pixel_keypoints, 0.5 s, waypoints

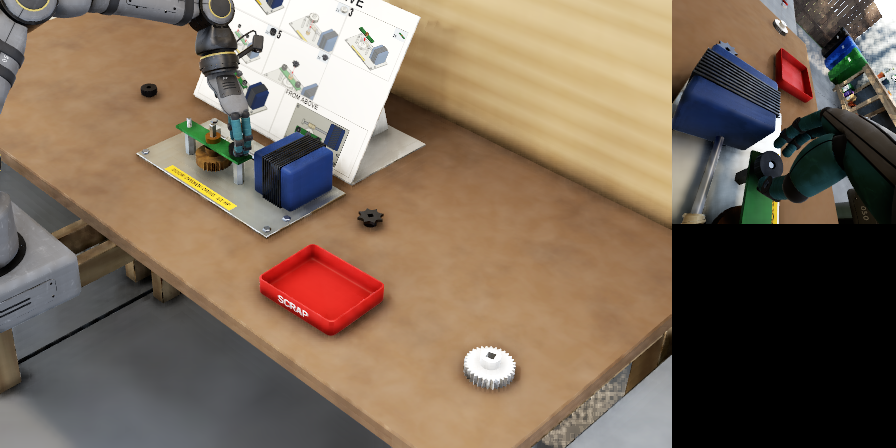R -162 -135 1843, -2 81 59, 31 56 -77, 34, tips 13 16 104, 20 63 106, 5 63 105. Base. Camera 1058, 2 -81 -58

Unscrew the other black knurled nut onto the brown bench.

R399287504406373501395393505t500502500i500494500m500490500
